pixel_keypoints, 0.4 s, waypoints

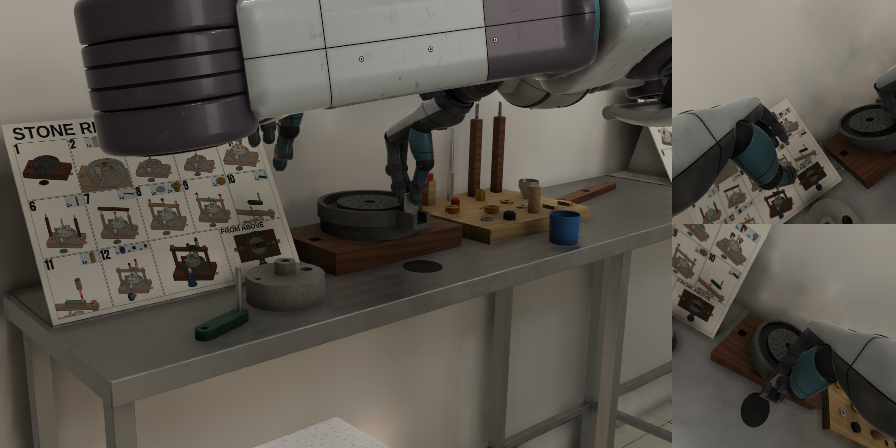R 126 -54 1412, -1 97 24, -60 -20 77, 1, tips 22 46 153, 30 67 155, 6 69 154. L -95 -117 1235, -10 78 62, 41 60 -68, 46, tips 21 -24 153, 30 -91 155, 6 -91 154. Base. Camera 419, 0 -97 -25

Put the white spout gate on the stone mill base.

R575351501576456502569454499t502508497i500494498m500498499 L440275500443399501428365499t500500500i500500500m500500500 B500500500
